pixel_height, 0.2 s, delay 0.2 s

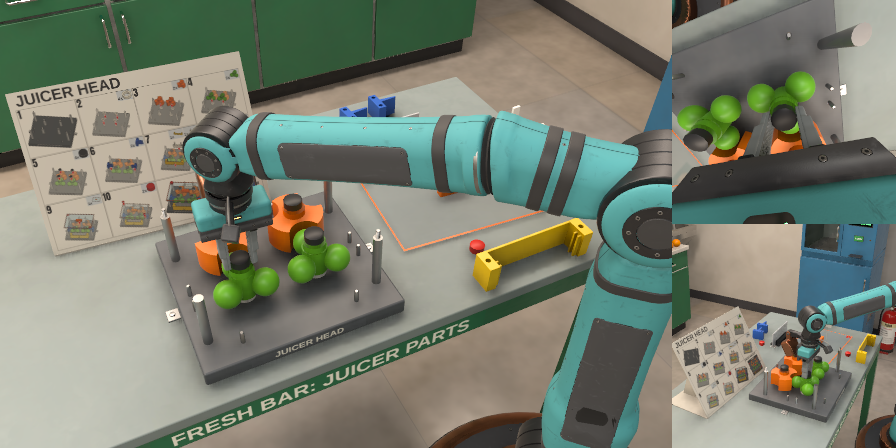R -165 762 740, 0 100 0, -93 0 -36, 33. Base. Camera 884, -1 68 73, 100 1 0

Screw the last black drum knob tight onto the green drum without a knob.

R239257121499551500494 B500500500
